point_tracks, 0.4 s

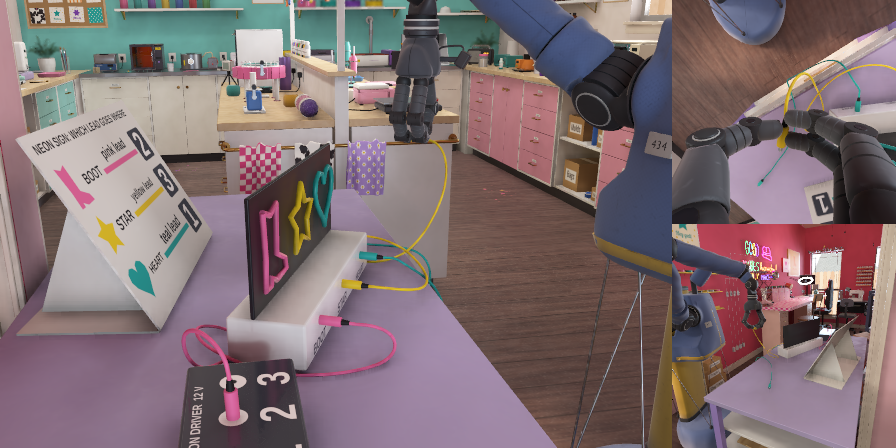R 144 -148 1124, 0 95 31, -43 28 -85, 1, tips 0 -13 158, 15 10 160, -15 12 160. Base. Camera 391, -1 -95 -30
0: (418.7, 70.1, 1.086)
1: (418.1, 138.5, 1.133)
2: (414.2, 140.6, 1.114)
3: (0.000, -0.013, 0.158)
4: (0.015, 0.010, 0.160)
5: (-0.015, 0.012, 0.160)
base: (0.000, 0.000, 0.000)

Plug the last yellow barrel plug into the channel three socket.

0: (446.1, 67.7, 1.009)
1: (441.8, 141.5, 1.054)
2: (444.5, 143.7, 1.035)
3: (0.000, 0.001, 0.149)
4: (0.015, -0.003, 0.153)
5: (-0.015, -0.001, 0.153)
